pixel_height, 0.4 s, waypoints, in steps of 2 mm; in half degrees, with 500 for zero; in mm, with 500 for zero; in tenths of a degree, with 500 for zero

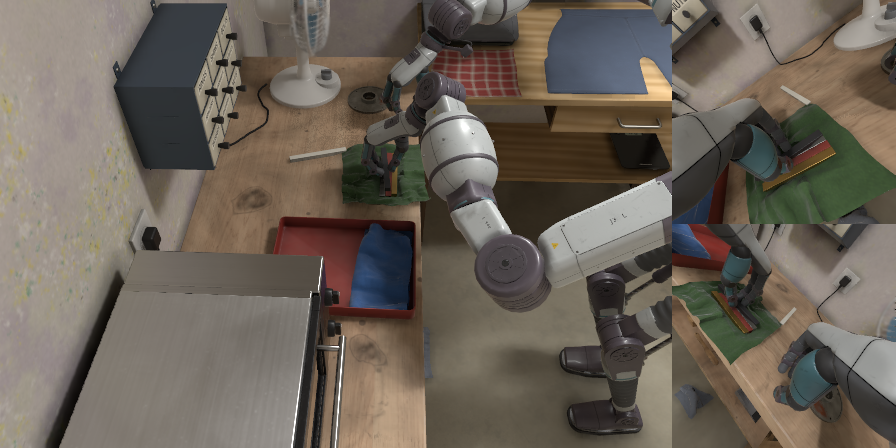R 149 979 1313, 0 100 1, -94 1 -34, 24, tips 21 36 153, 30 80 155, 6 81 154. L 82 995 1100, 1 100 -1, 100 -2 -7, 8, tips 22 -44 153, 30 -74 154, 6 -72 154. Base. Camera 1855, -3 74 67, 100 4 0

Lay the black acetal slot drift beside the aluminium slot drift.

R406106438500500500501t500499501i500500500m500500500 L384166428501510501492t501483494i499510497m500508496 B500500500
